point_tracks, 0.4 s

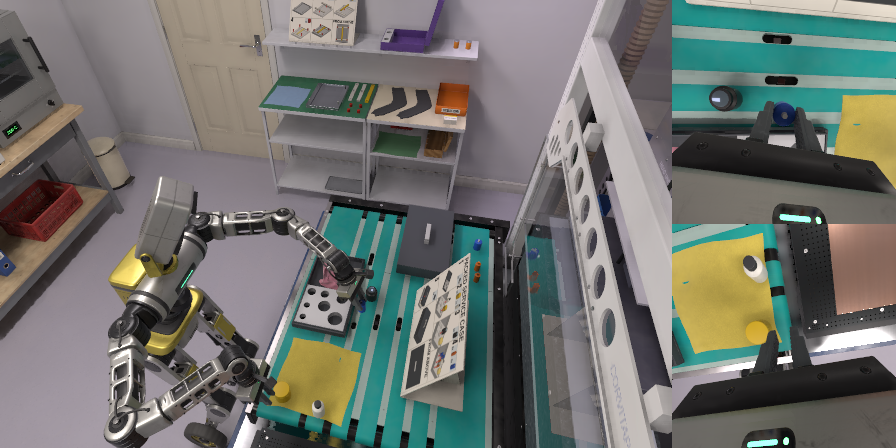R -194 499 1240, 34 71 62, -23 70 -68, 18. L 89 278 1509, 40 75 52, -43 66 -62, 29. Base. Camera 1370, -4 -70 -71
0: (248.6, 375.8, 1.166)
1: (269.9, 389.7, 1.253)
2: (265.6, 402.5, 1.228)
10: (347.2, 278.7, 1.446)
11: (357.5, 307.6, 1.493)
12: (363.0, 296.9, 1.524)
base: (0.000, 0.000, 0.000)

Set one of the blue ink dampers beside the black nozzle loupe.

0: (248.6, 375.8, 1.166)
1: (270.0, 389.7, 1.253)
2: (265.6, 402.4, 1.228)
10: (352.6, 284.8, 1.487)
11: (362.9, 312.3, 1.536)
12: (367.8, 302.6, 1.564)
